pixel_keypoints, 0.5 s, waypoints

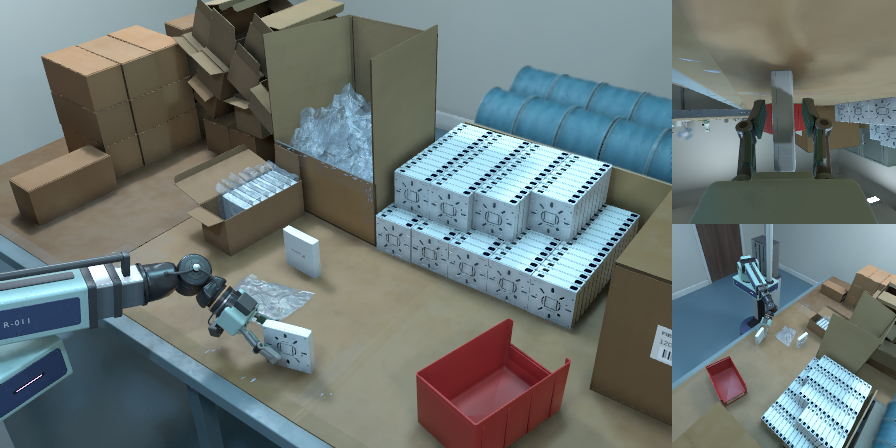R -113 247 1491, 77 64 6, 38 -53 75, 47. Camera 1071, -5 -83 -56

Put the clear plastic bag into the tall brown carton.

R387613499426687497441652500
